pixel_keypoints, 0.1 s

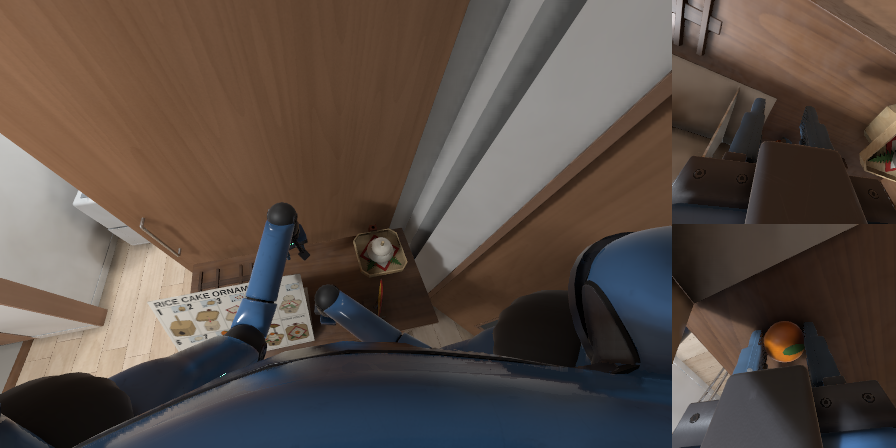R -22 328 895, 0 53 85, 3 -85 53, 41. L -141 96 850, 0 52 85, 89 -38 23, 40. Base. Camera 956, 0 -52 -85

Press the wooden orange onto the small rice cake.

R492622500492646504493623497 L452515500 B500500500
